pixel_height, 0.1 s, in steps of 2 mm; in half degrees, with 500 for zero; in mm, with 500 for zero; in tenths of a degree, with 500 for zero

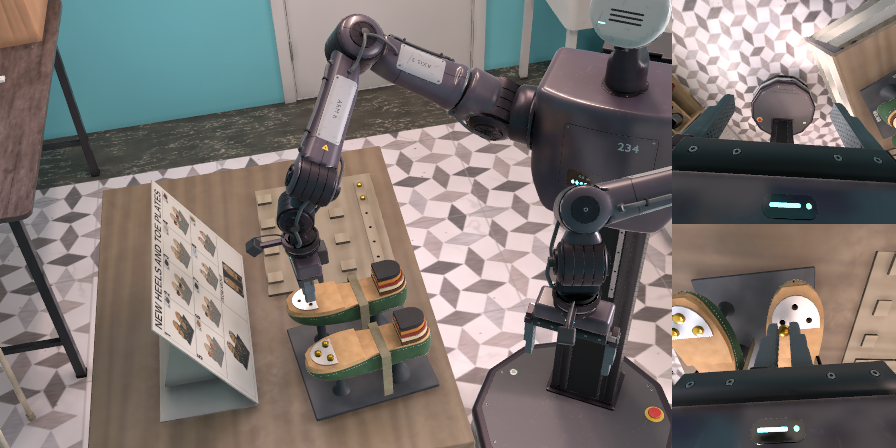R -154 1252 1184, 0 100 0, -27 0 96, 12. L 276 1133 904, 0 100 0, -90 0 43, 110. Base. Camera 2241, -5 67 74, 100 8 0

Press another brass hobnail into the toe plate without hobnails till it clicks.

R308292494499500500488 L567353554500500500500 B500500500
